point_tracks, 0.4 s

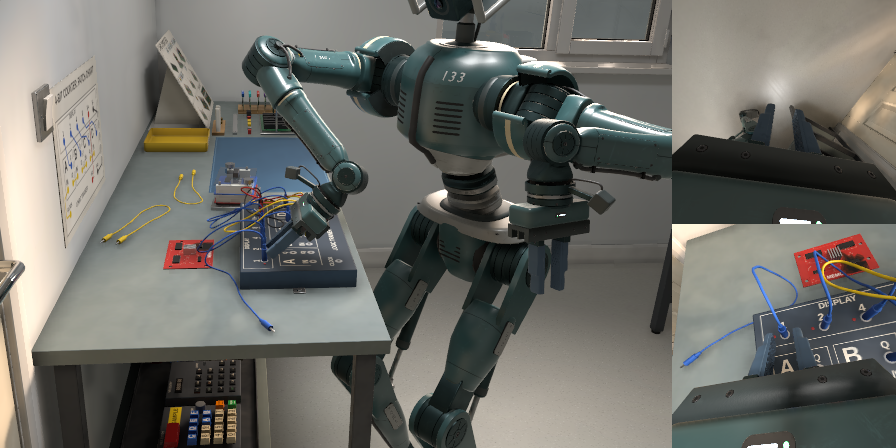R -125 48 1414, -73 66 18, -11 -37 92, 26. L 312 87 1046, 4 98 21, -91 12 -39, 26. Base. Camera 628, 4 -93 -36
0: (316.3, 207.0, 1.393)
1: (272.6, 251.5, 1.393)
2: (272.0, 242.4, 1.435)
10: (548.5, 202.1, 1.021)
11: (533.9, 284.6, 1.037)
12: (558.9, 279.7, 1.055)
base: (0.000, 0.000, 0.000)

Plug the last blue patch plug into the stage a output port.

0: (328.4, 170.4, 1.345)
1: (290.8, 221.9, 1.360)
2: (292.5, 213.5, 1.402)
10: (548.7, 202.4, 1.021)
11: (534.1, 284.9, 1.037)
12: (559.1, 280.0, 1.055)
